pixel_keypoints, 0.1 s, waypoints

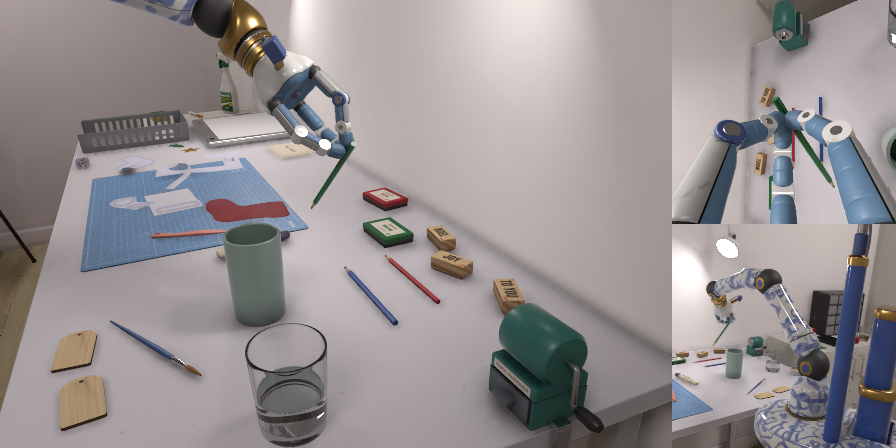R 6 -103 672, 65 75 -12, -64 63 43, 0, tips 0 -6 146, 7 5 147, -7 2 146. Camera 406, -4 -92 -39

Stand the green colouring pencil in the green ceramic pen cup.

R418265520484332490473356488t500514492i482489487m517492488
